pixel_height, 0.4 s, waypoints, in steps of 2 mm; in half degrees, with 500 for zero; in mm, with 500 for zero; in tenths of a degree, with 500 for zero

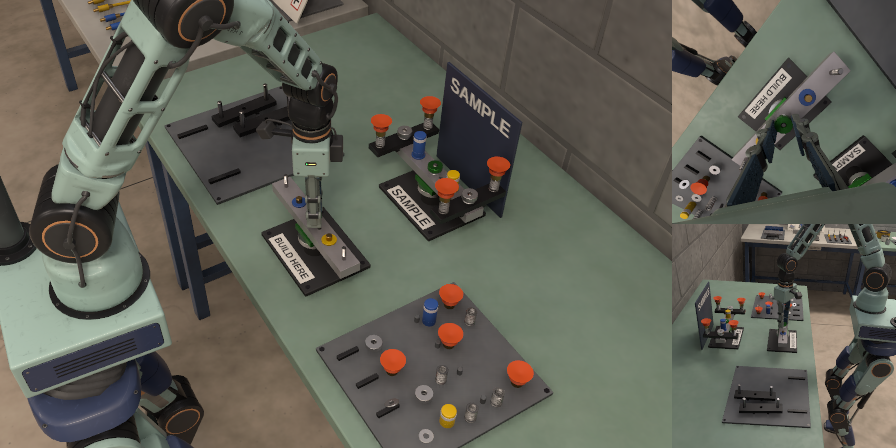R -43 974 985, 0 100 0, 3 0 100, 28. Base. Camera 1935, 0 72 70, 100 0 0

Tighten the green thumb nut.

R313209480500599500489
